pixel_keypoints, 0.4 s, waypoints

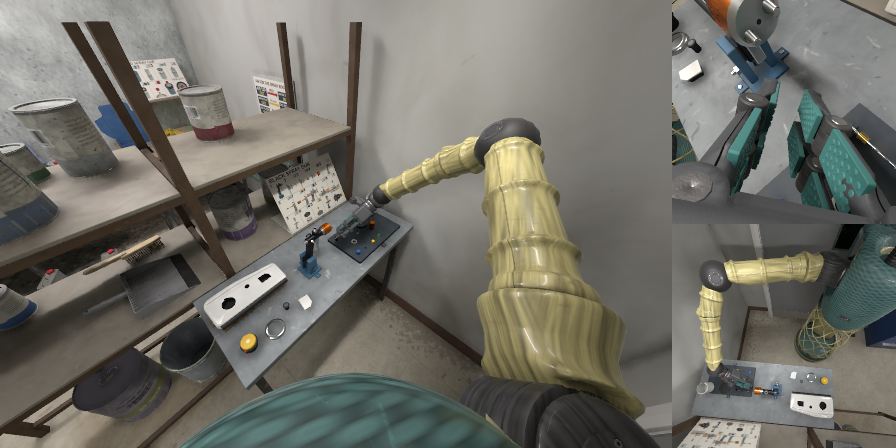R 31 30 988, -72 67 20, 6 -23 97, 20. Base. Head -19 42. Camera 801, 0 -74 -67

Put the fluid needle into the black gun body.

R522483483506514528504505515 B500500500
